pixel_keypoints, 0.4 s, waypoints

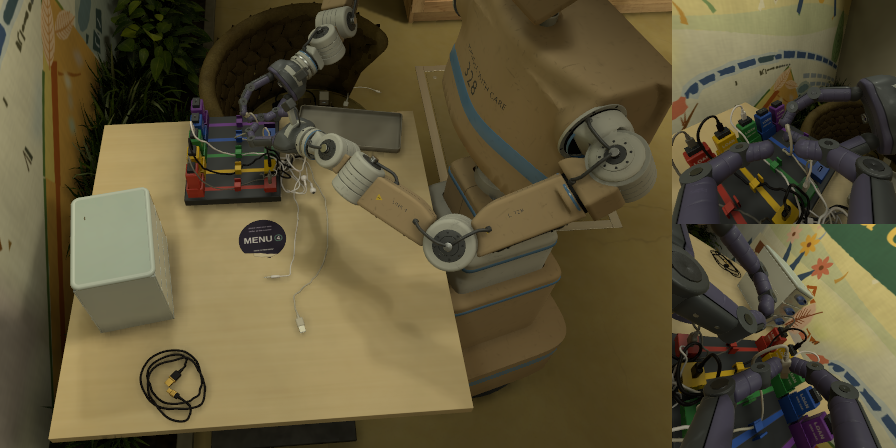R -185 -234 1351, -70 69 -18, -62 -72 -31, 3, tips 0 -9 144, 0 11 146. L -161 -215 1315, -70 -37 61, 68 -61 41, 18, tips 0 18 130, 0 -17 131. Base. Camera 1124, 1 -57 -82

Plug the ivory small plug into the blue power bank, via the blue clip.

R443295499394333502390322508t500536473i500447449 L466487450443441458430452462t500501500i500500500 B500500500
